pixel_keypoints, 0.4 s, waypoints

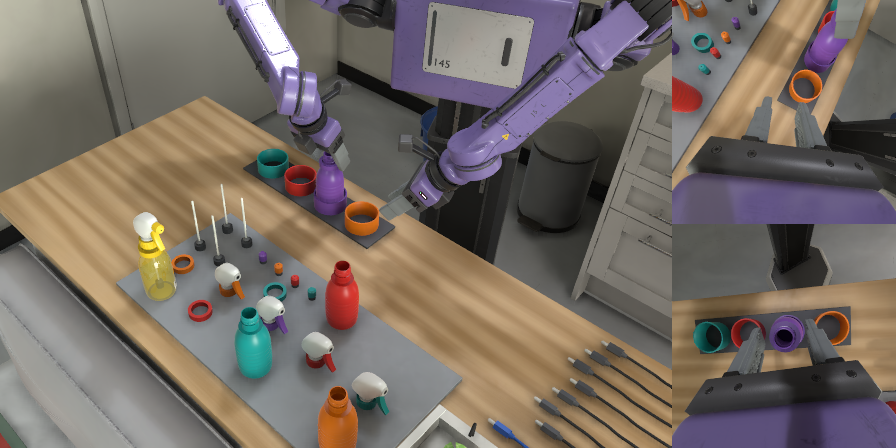R -12 -136 1364, 27 45 85, 78 41 -47, 58. L 107 -36 1260, -58 39 71, 43 -60 68, 34. Base. Camera 945, 0 -74 -67

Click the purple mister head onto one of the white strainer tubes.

R473326477 L600428500 B500500501
